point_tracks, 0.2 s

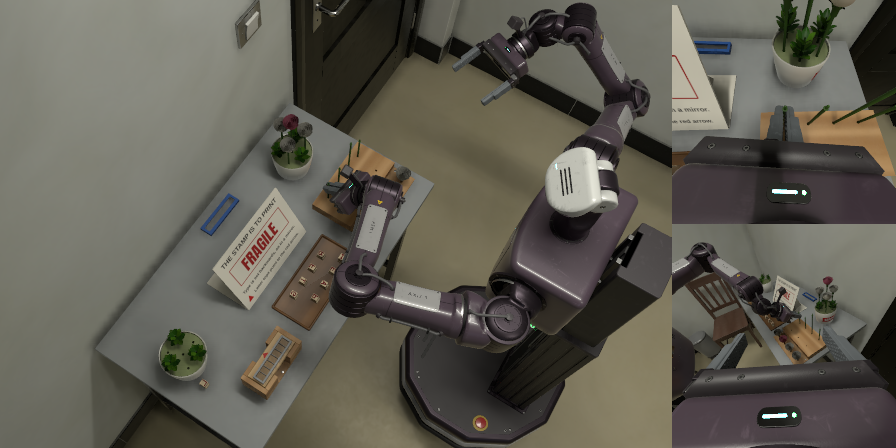R 319 -331 1726, -80 59 12, -48 -75 46, 110. L -17 -94 1905, -61 -16 77, 62 -70 35, 3. Base. Camera 2565, 3 -41 -91
0: (513.2, 50.5, 1.712)
1: (486.6, 100.5, 1.696)
2: (455.4, 64.0, 1.756)
10: (358.2, 192.8, 1.812)
11: (331.4, 183.8, 1.909)
12: (325.8, 189.9, 1.901)
base: (0.000, 0.000, 0.000)

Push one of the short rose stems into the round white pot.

0: (513.2, 50.5, 1.712)
1: (486.7, 100.5, 1.696)
2: (455.5, 64.0, 1.756)
10: (358.5, 188.5, 1.790)
11: (331.1, 180.1, 1.887)
12: (326.2, 185.4, 1.880)
